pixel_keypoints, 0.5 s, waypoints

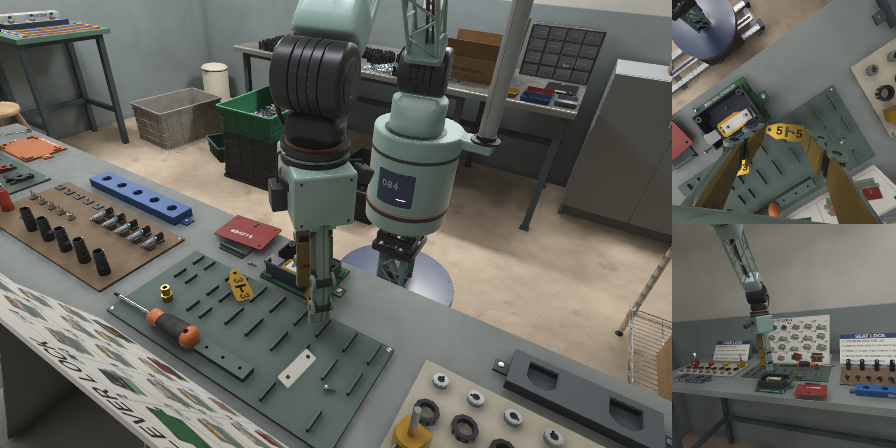R -39 109 666, -5 83 56, 29 55 -78, 74. Base. Camera 1386, 5 -83 -56

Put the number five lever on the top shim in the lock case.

R474488539484554530460601542 B500500500
